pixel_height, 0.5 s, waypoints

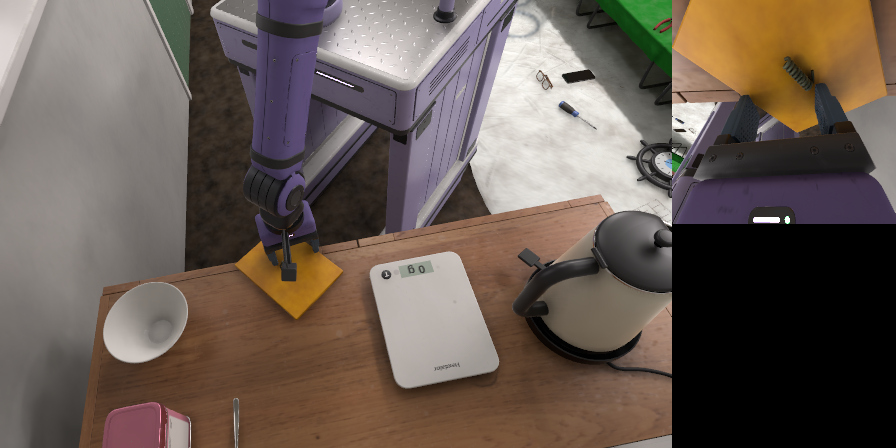R -131 693 398, -1 100 0, -95 -1 -31, 70. Camera 713, -6 84 54, 100 7 0

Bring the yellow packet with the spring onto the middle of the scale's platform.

R294246018500508500500
